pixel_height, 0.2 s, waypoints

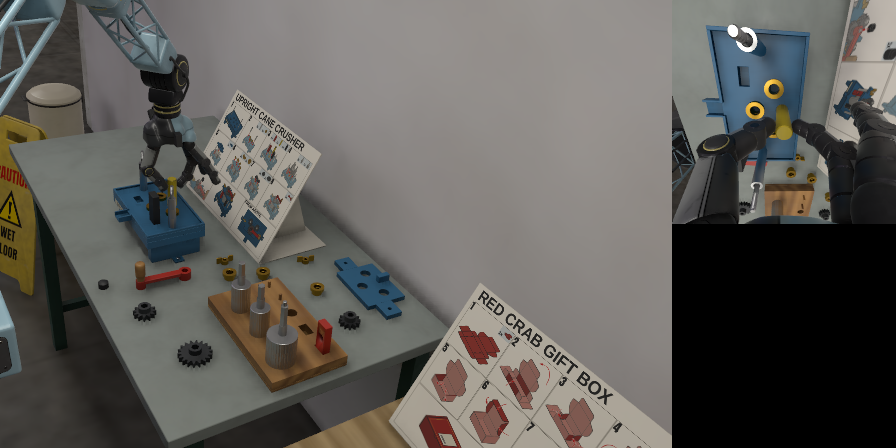R -311 833 1505, 3 100 3, 84 -4 54, 20, tips 0 -23 175, 30 95 176, 0 20 178, -30 100 175. Base. Camera 973, 5 52 85, 100 -10 0

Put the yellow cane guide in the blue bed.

R171179143500500500504t500496500i500502499m500503500r500502499 B500500500
